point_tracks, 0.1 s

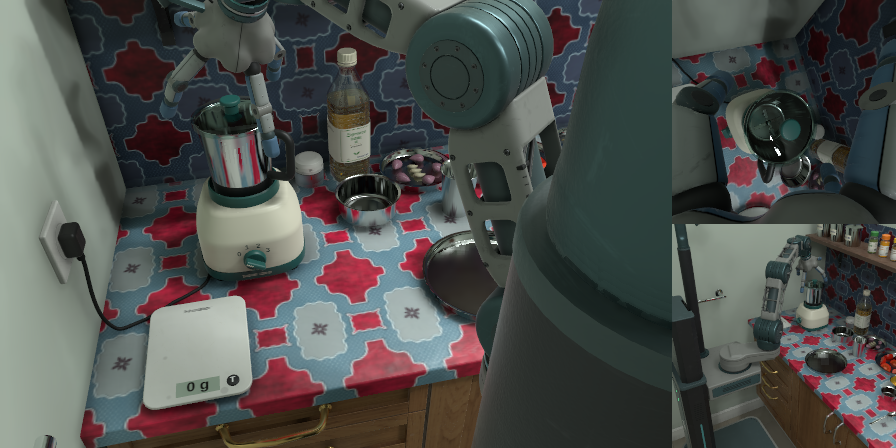R -163 -197 803, -31 43 85, 77 -41 49, 156, tips 0 -87 158, 124 0 138, 0 87 158, -124 0 138. Camera 660, -4 -79 -62
0: (235.7, 28.1, 0.701)
1: (167.5, 106.8, 0.760)
2: (272.6, 71.1, 0.846)
3: (0.000, -0.087, 0.158)
4: (0.124, 0.000, 0.138)
5: (0.000, 0.087, 0.158)
6: (-0.124, 0.000, 0.138)

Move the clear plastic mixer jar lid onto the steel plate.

0: (234.5, 28.5, 0.701)
1: (166.7, 107.3, 0.760)
2: (271.7, 71.1, 0.846)
3: (0.000, -0.088, 0.158)
5: (0.000, 0.088, 0.157)
